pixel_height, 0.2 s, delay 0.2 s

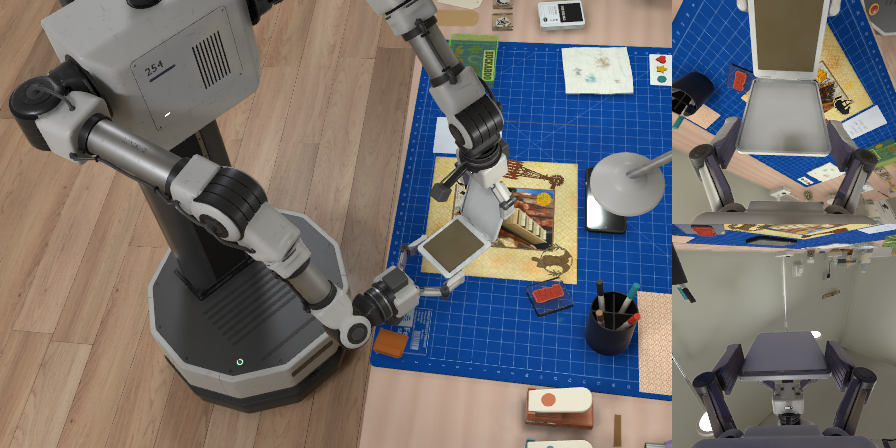R 44 1292 851, 81 -1 58, -58 -1 81, 88. L 126 1195 910, 12 99 8, -59 0 81, 90. Camera 1448, -10 80 59, 99 12 0

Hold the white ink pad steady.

R442257154499500500490 L511191215501500499497
